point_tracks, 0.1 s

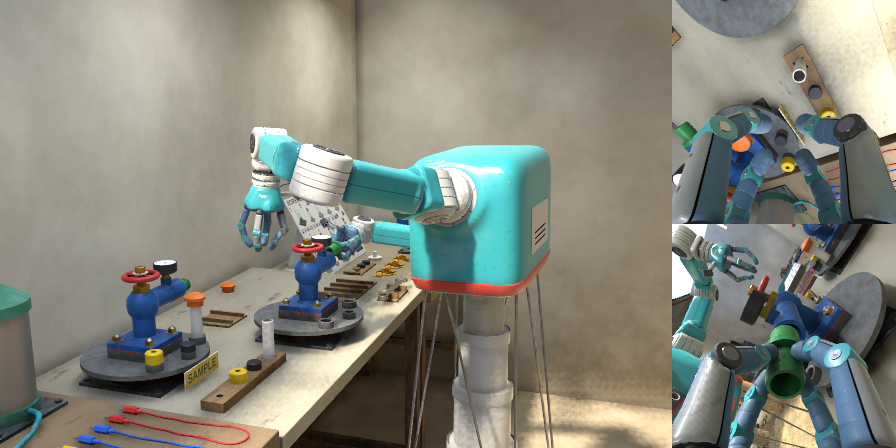R 1 62 1991, -36 21 -91, 30 95 10, 21, tips 0 -16 123, 17 0 123, 0 19 123, -17 0 123. L -160 41 1562, -10 96 24, 98 13 -11, 31, tips 0 22 123, 22 0 123, 0 -23 123, -23 0 123. Base. Camera 605, -2 -98 -19
0: (350.4, 235.8, 2.101)
1: (333.2, 238.5, 1.989)
2: (337.8, 252.7, 1.993)
3: (0.000, -0.016, 0.123)
4: (0.017, 0.000, 0.123)
5: (0.000, 0.019, 0.123)
6: (-0.017, 0.000, 0.123)
10: (264.6, 187.4, 1.532)
11: (271.9, 244.0, 1.559)
12: (248.5, 240.7, 1.565)
13: (0.000, 0.022, 0.123)
14: (0.022, 0.000, 0.123)
15: (0.000, -0.023, 0.123)
16: (-0.023, 0.000, 0.123)
base: (0.000, 0.000, 0.000)

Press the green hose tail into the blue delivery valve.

0: (351.6, 241.9, 2.093)
1: (335.3, 246.2, 1.982)
2: (337.9, 255.4, 1.984)
3: (0.000, 0.013, 0.101)
4: (-0.023, 0.001, 0.087)
5: (0.000, -0.022, 0.087)
6: (0.022, 0.001, 0.088)
10: (264.7, 187.4, 1.532)
11: (272.0, 244.0, 1.558)
12: (248.5, 240.7, 1.564)
